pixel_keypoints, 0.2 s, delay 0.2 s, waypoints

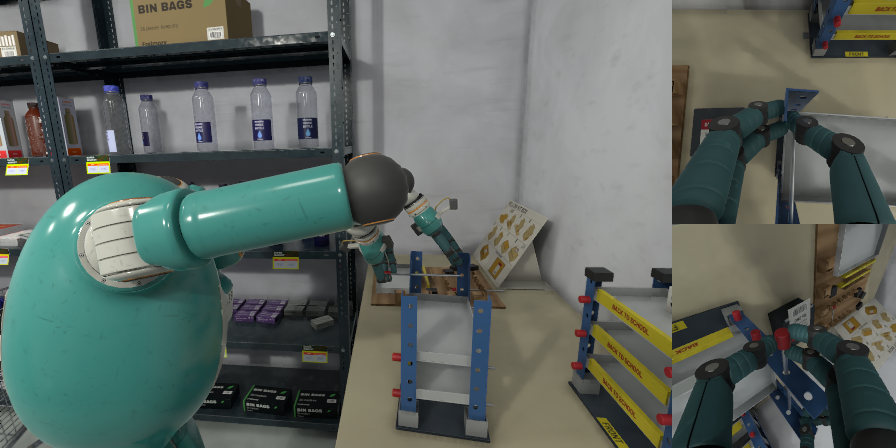R 132 121 935, 41 64 65, 17 -75 64, 6, tips 0 -14 145, 12 11 146, -12 7 146. L 295 86 907, 61 79 4, -21 21 -95, 0, tips 0 8 144, 12 -5 146, -12 -3 145. Base. Camera 539, -3 -98 -21

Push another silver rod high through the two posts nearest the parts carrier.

R544527496560575498560566493t500520491i500483492m500485493 L590496503619556503618552503t500476485i500523486m500512494 B500500500
